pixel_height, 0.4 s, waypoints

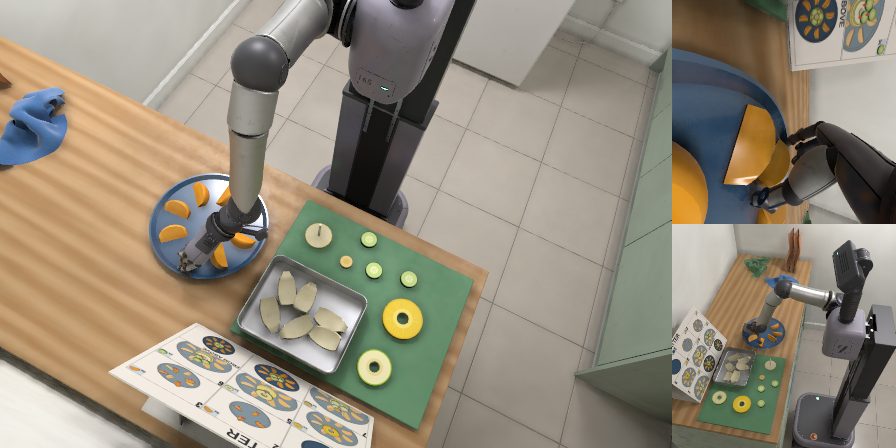R -230 995 378, -53 81 26, -45 0 -89, 46, tips 12 -1 104, 12 78 105, 5 36 59, -9 34 53. Base. Camera 1016, 9 90 42, 100 -10 0

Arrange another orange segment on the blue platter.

R188250037500500500501t500501500i501503500m500500503r500500502 B500500500
